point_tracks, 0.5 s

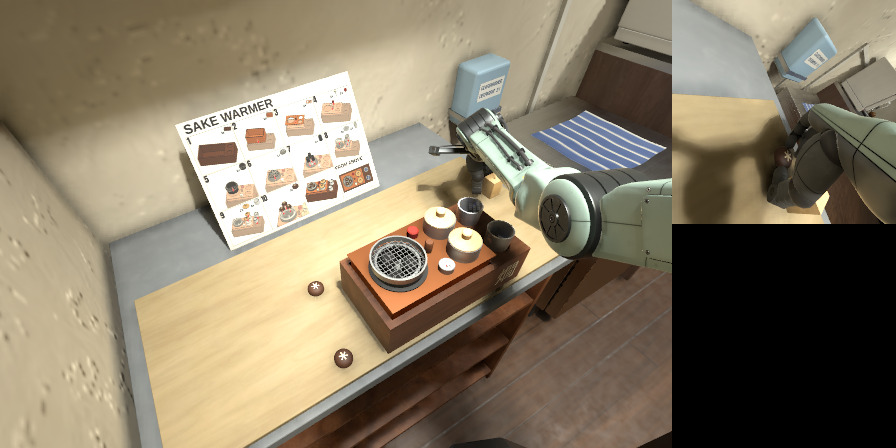R 379 -108 957, 26 72 65, 42 -69 59, 20, tips 22 29 129, 23 84 130, 8 53 90, -13 49 80. Base. Camera 651, -7 -69 -72
0: (479.5, 142.6, 0.879)
1: (478.2, 186.7, 0.945)
2: (481.1, 177.2, 0.969)
3: (0.022, 0.029, 0.129)
4: (0.023, 0.084, 0.130)
5: (0.008, 0.053, 0.090)
6: (-0.013, 0.049, 0.080)
base: (0.000, 0.000, 0.000)

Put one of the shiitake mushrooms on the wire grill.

0: (479.4, 143.0, 0.879)
1: (478.3, 186.6, 0.947)
2: (480.9, 178.0, 0.968)
3: (0.022, 0.030, 0.128)
4: (0.023, 0.080, 0.130)
